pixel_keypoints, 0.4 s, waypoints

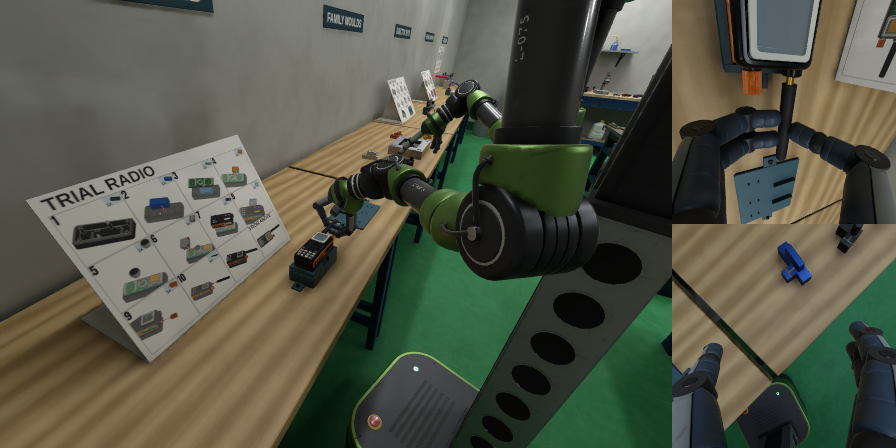R 304 -274 1101, -24 52 82, 91 -16 37, 126, tips 0 -75 146, 12 74 147, -12 74 147. L -19 12 791, -38 68 62, -81 -57 13, 6, tips 0 12 129, 12 -11 130, -12 -11 130. Base. Camera 478, 6 -85 -52

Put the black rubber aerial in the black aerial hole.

R598349500i500500500m500500500 L509456494488503494494510495t500495496i500504498m500505498 B500500500
